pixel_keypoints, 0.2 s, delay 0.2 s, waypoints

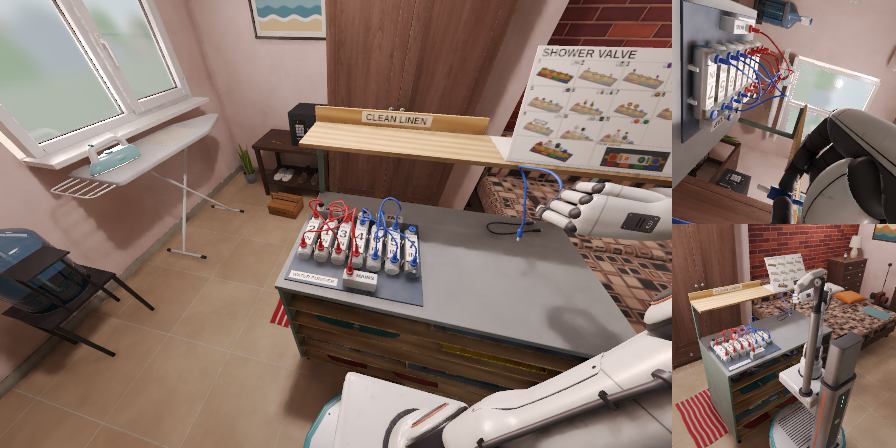R 548 -47 576, -1 -37 93, -100 -4 -3, 0, tips 24 52 154, 26 78 156, 9 64 89, -14 61 79, -32 59 72. Base. Head 14 43. Camera 1541, 0 -73 -69

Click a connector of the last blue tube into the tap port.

R737536597697510583688510583t504524487i505477486m500500500r500500500l500500500 B500500500
